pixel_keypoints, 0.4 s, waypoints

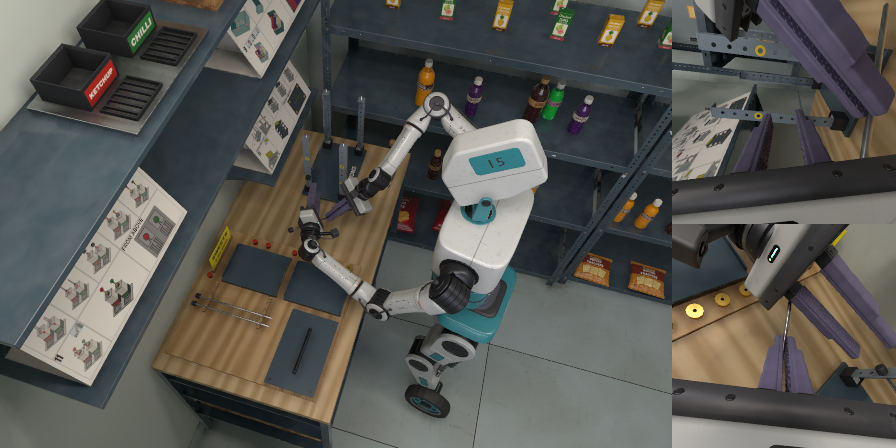R -21 -28 1955, -64 47 60, -44 -87 21, 5. L -76 -122 1949, 5 -81 59, 26 58 77, 34. Base. Camera 1727, -1 -55 -83

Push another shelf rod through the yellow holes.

R515462500494489501493484499 L475490486482458488475444491 B500500500
